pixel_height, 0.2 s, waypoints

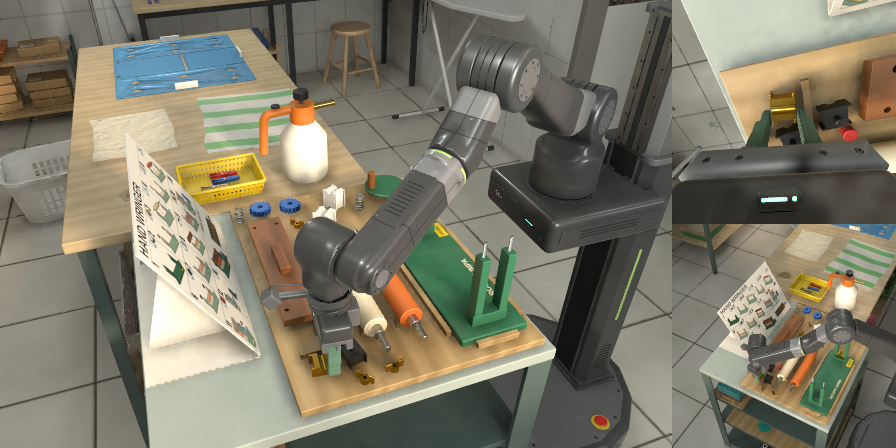R -24 705 634, 0 100 0, -22 0 98, 35. Base. Camera 741, -1 57 82, 100 2 0

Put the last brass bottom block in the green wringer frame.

R330360028 B500500500
